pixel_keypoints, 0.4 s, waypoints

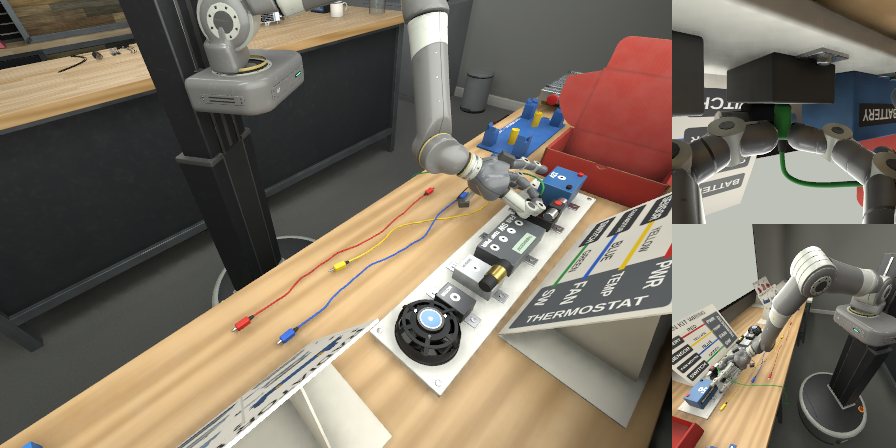R 476 -56 733, 91 40 10, 22 -69 69, 6, tips 0 -17 157, 30 94 176, 0 13 160, -30 94 176. Base. Camera 1356, -5 -74 -67

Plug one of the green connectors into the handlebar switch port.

R656431498701467502700459495t500515491i500501500m500474482r500500501 B500500500
